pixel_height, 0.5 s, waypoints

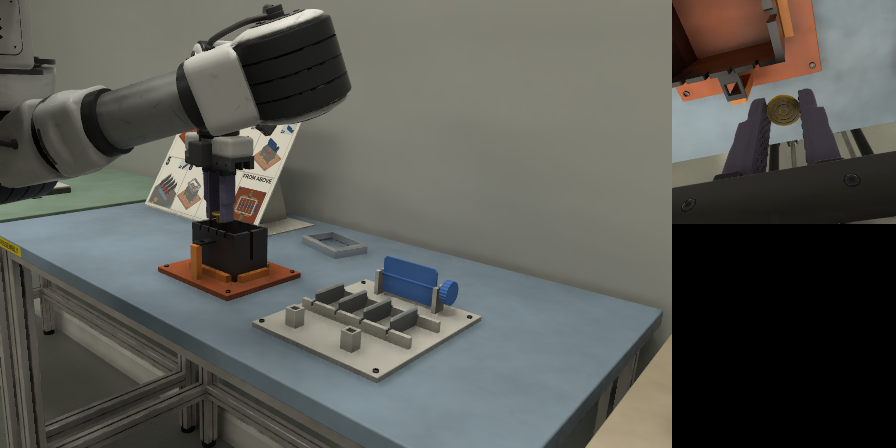R -173 215 888, 1 100 0, 76 -1 -65, 24. Base. Camera 346, 1 25 97, 100 -4 0

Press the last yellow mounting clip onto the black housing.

R202225098501500500476 B499500500
